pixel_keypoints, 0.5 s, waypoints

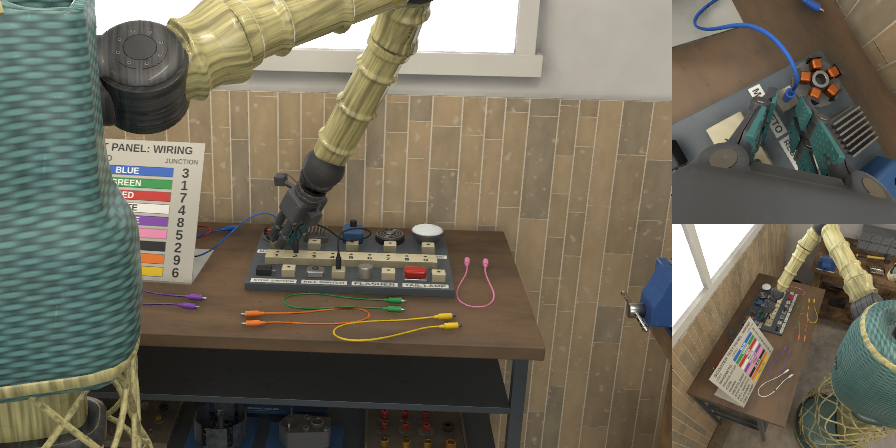R -115 28 1991, -39 62 68, 74 -22 63, 26. Base. Camera 775, 2 -94 -35

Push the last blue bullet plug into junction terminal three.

R471412478443471477461463480 B500500500
